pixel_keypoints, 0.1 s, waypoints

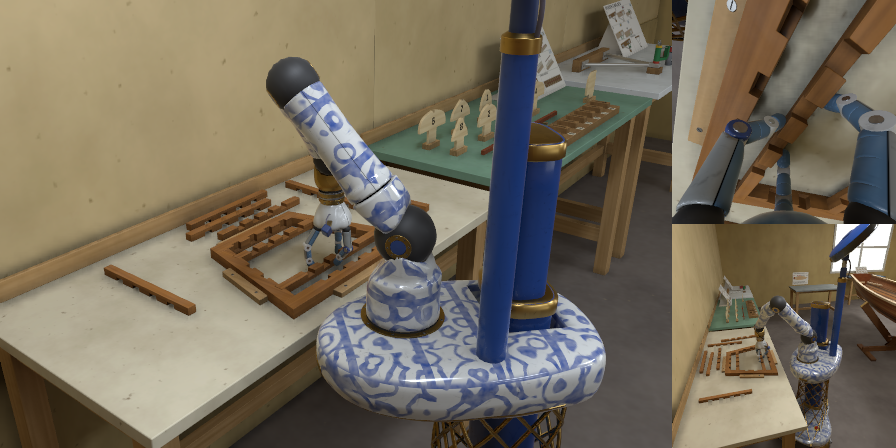R -3 84 1658, 4 92 40, -78 -22 58, 61, tips 0 -6 145, 47 27 146, -48 27 146. Base. Camera 791, -1 -91 -42

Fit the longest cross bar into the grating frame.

R496483500512560499484545502t500490501i509505501m491505501 B500500500
